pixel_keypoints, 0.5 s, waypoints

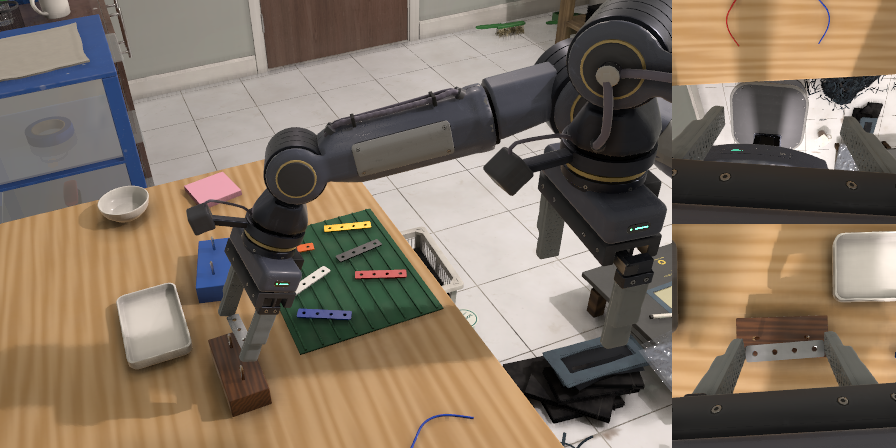R -117 126 848, -33 85 41, -42 -52 74, 74. L 218 55 625, 6 80 60, -22 -58 79, 110. Camera 686, -6 -80 -60

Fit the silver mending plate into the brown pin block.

R426544497405701503387632496 L763422500708526500780667500
